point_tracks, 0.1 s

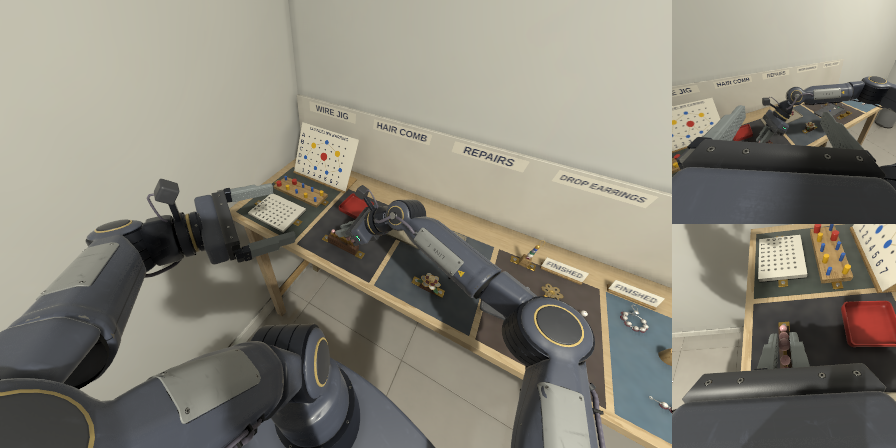R 20 19 761, -62 18 77, 54 -62 57, 16. L -105 -20 462, 89 -26 38, 44 73 -52, 110. Base. Camera 645, 0 -68 -73
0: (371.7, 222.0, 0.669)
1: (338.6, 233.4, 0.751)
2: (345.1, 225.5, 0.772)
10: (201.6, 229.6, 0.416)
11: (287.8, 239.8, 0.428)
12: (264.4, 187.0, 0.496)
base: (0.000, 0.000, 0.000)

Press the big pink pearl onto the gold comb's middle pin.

0: (372.2, 222.3, 0.668)
1: (340.5, 231.9, 0.755)
2: (344.0, 227.5, 0.766)
